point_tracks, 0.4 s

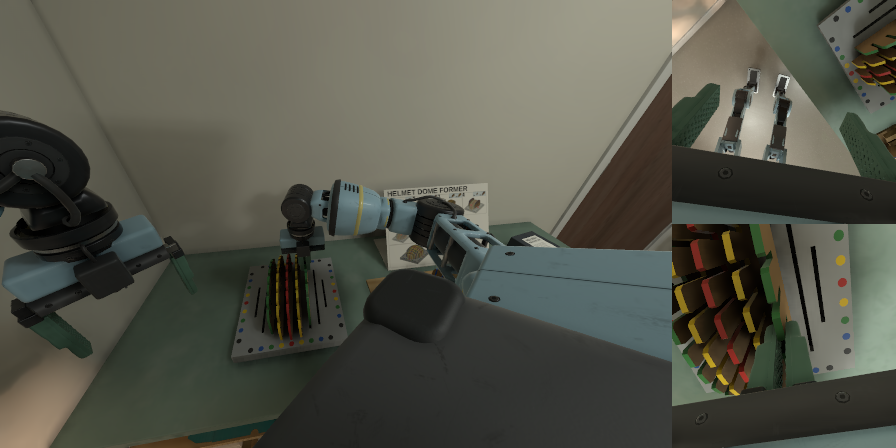R -88 119 643, -1 80 60, 99 -9 13, 5. L -261 118 301, 0 82 57, 66 -43 62, 110. Base. Head -49 34. Camera 625, 0 -83 -56
0: (300.9, 231.8, 0.572)
1: (299.8, 264.8, 0.642)
2: (308.7, 263.8, 0.645)
10: (84.5, 241.1, 0.233)
11: (191.9, 282.1, 0.342)
12: (74.1, 347.8, 0.261)
base: (0.000, 0.000, 0.000)
head: (-0.851, 0.600)

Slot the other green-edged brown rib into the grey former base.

0: (300.5, 233.9, 0.574)
1: (300.7, 266.5, 0.645)
2: (307.8, 265.7, 0.647)
10: (84.4, 241.1, 0.233)
11: (191.8, 282.1, 0.342)
12: (74.0, 347.9, 0.261)
